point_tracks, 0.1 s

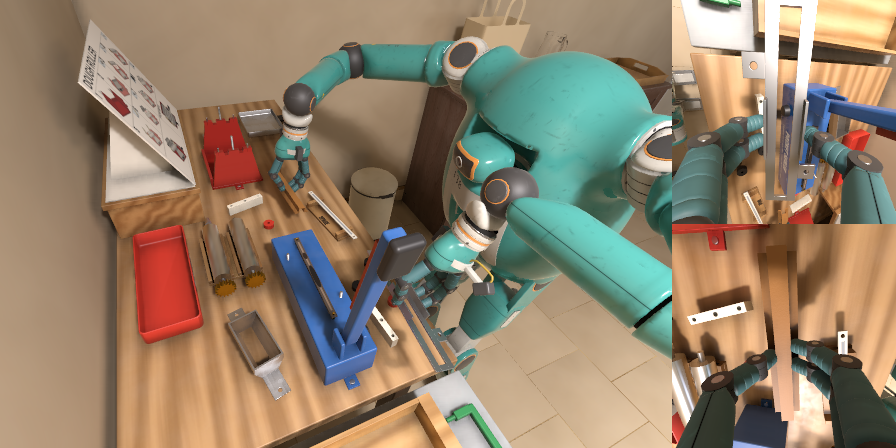R -129 -103 958, -20 77 61, 86 -16 48, 12, tips 0 -15 145, 12 14 147, -12 14 146. L 128 126 615, -46 71 53, -81 -9 -59, 39, tips 0 28 145, 12 -28 146, -12 -27 147. Base. Camera 654, 7 -74 -67
0: (292.3, 144.0, 0.884)
1: (281.2, 185.1, 0.950)
2: (292.1, 183.9, 0.965)
3: (0.000, -0.015, 0.145)
4: (0.012, 0.014, 0.147)
5: (-0.012, 0.014, 0.146)
10: (454.5, 249.2, 0.551)
11: (397.9, 297.0, 0.597)
12: (421.3, 295.8, 0.632)
13: (0.000, 0.028, 0.145)
14: (0.012, -0.028, 0.146)
15: (-0.012, -0.027, 0.147)
base: (0.000, 0.000, 0.000)

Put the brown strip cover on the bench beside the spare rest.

0: (286.9, 156.9, 0.904)
1: (283.1, 195.5, 0.980)
2: (289.9, 193.9, 0.988)
3: (0.000, -0.003, 0.140)
4: (0.012, 0.004, 0.143)
5: (-0.012, 0.005, 0.143)
10: (454.7, 249.0, 0.551)
11: (401.0, 296.7, 0.601)
12: (418.6, 295.9, 0.627)
13: (0.000, 0.011, 0.140)
14: (0.012, -0.015, 0.143)
15: (-0.012, -0.014, 0.143)
